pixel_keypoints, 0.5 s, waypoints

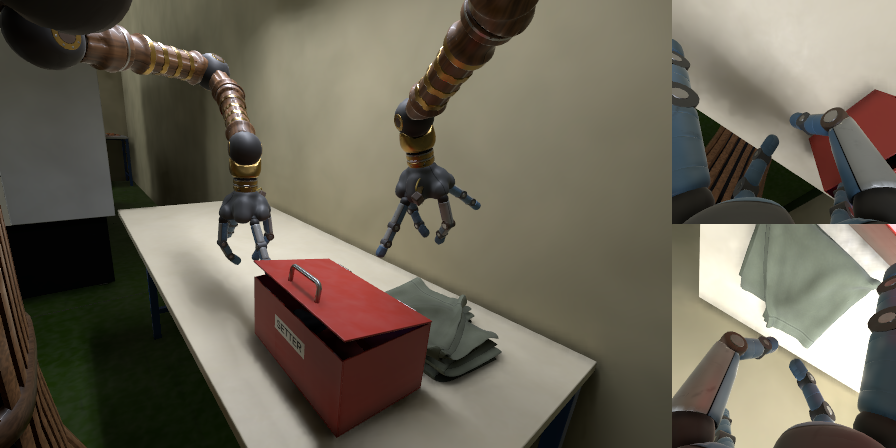R 233 24 820, 25 88 41, -42 -28 86, 30, tips 0 -25 179, 145 0 158, 0 25 179, -145 0 158. L -240 86 899, -7 95 29, 81 -12 57, 30, tips 0 25 179, 146 0 158, 0 -24 179, -143 1 160. Base. Camera 496, 6 -96 -28

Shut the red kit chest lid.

R587446501600517504588509497t500500500i501500500m500500500r500500500 L408480512416542508401546513t500500500i500500499m500500500r489499488 B500500500
